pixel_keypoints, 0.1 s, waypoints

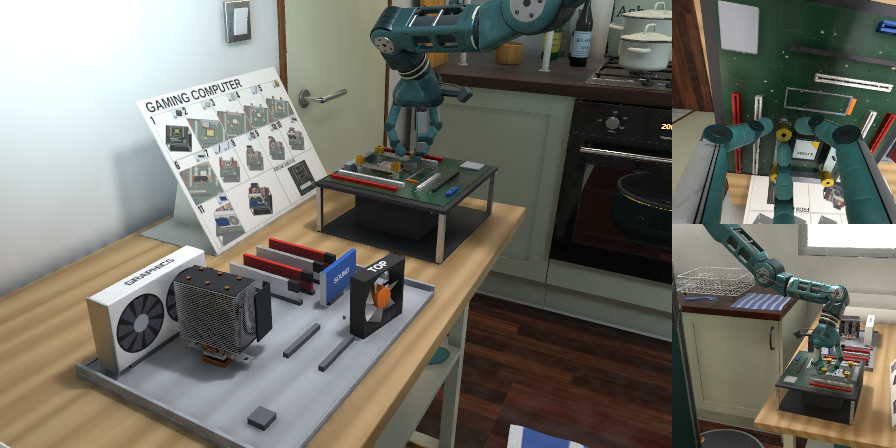R 155 -146 1174, -1 91 41, -81 23 -53, 31, tips 0 -24 152, 20 12 152, -21 12 153. Base. Camera 488, 0 -91 -41

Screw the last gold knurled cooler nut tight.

R580299499577384509578396488t500500500i500500500m500500500 B499500500
